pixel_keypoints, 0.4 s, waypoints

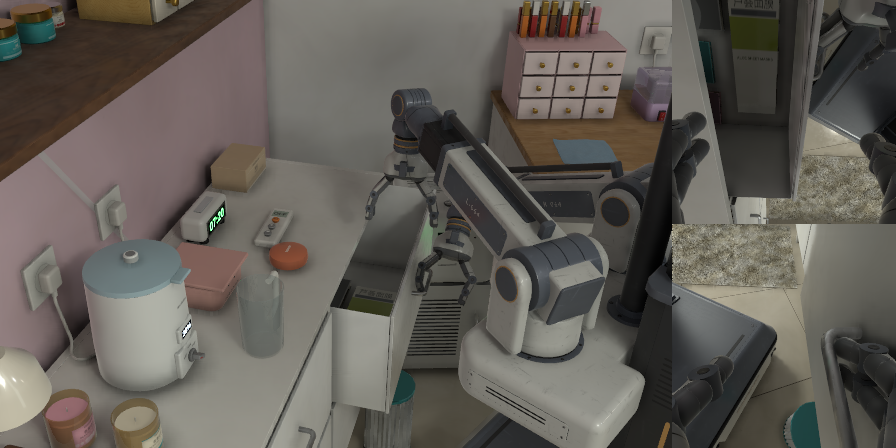R 241 158 1730, -29 90 -31, -95 -25 16, 78, tips 0 -49 146, 12 46 146, -12 45 147. L 141 -17 1626, -5 92 38, 96 14 -22, 121, tips 0 70 146, 12 -68 147, -12 -68 147. Camera 1182, 1 -85 -52

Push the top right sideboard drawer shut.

R582523502589605511547586510t500500500i500497501m500509499 L569407500594494500533480500t500500500i500500500m500500500
